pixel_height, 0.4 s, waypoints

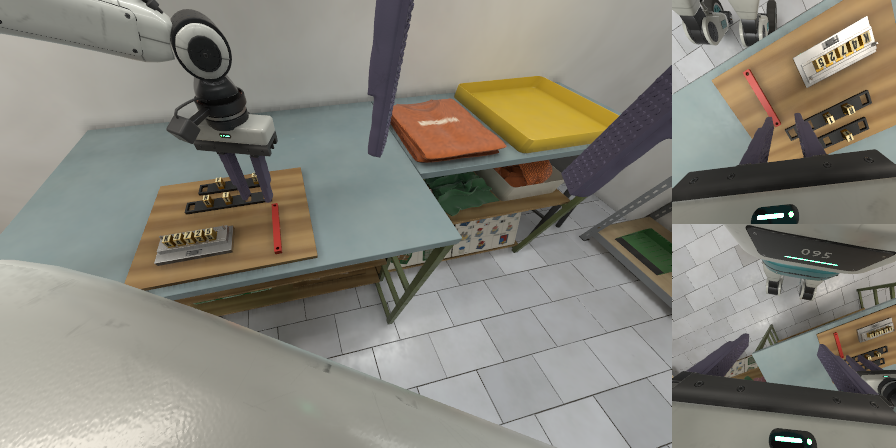R 100 96 138, 0 100 0, -95 0 31, 128. L -171 346 346, -1 100 0, -99 -1 13, 40. Base. Camera 430, 0 80 61, 100 0 0

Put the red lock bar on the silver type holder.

R474151333 L267189076500467499500 B500500500
